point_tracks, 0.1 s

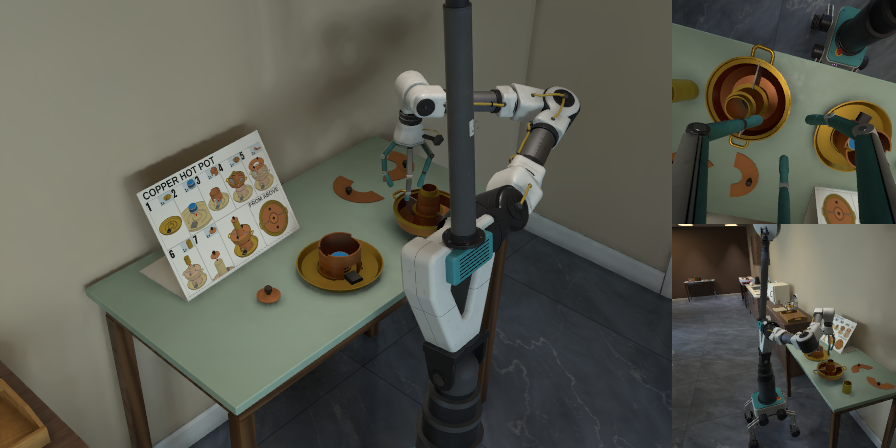R 187 -97 2367, -1 82 57, -87 27 -41, 75, tips 0 -44 199, 38 22 199, -38 22 199. Base. Camera 1449, 0 -82 -58
0: (407.6, 147.9, 2.299)
1: (419.6, 182.3, 2.387)
2: (390.1, 191.4, 2.348)
3: (0.000, -0.044, 0.199)
4: (0.038, 0.022, 0.199)
5: (-0.038, 0.022, 0.199)
base: (0.000, 0.000, 0.000)

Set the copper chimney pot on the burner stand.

0: (427.0, 138.1, 2.331)
1: (440.5, 173.0, 2.416)
2: (408.4, 180.8, 2.383)
3: (0.000, -0.046, 0.200)
4: (0.040, 0.023, 0.200)
5: (-0.040, 0.023, 0.200)
